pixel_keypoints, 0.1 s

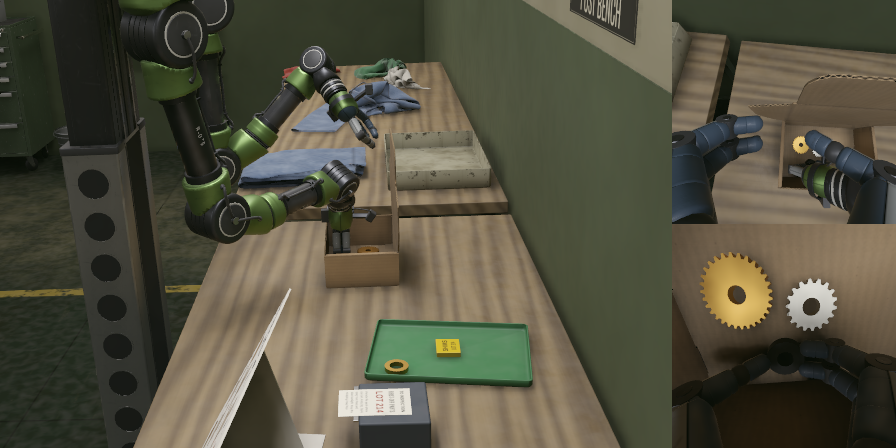R 17 87 2100, 5 94 35, -1 35 -94, 27, tips 0 -22 128, 12 23 130, -12 21 130. L 91 -194 2094, 62 74 28, -3 37 -93, 40, tips 0 29 129, 12 -28 130, -12 -28 131. Base. Camera 819, -5 -94 -35

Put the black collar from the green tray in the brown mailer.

R503483500506547501506559498t500498500i500502500m500502500 L506322500537386498536373502t500501501i500500500m500500500 B500500500
